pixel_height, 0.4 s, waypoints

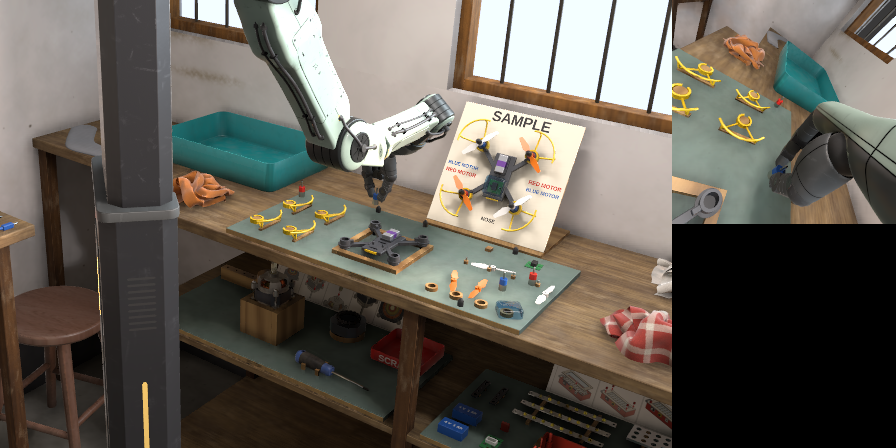R 137 752 1950, -3 100 6, -66 -6 75, 2, tips 20 40 148, 22 68 150, 8 53 81, -14 48 73. Base. Camera 838, 2 40 92, 100 -6 0

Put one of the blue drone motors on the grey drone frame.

R376201090500500501499t502516495i503483494m500501495r500502495
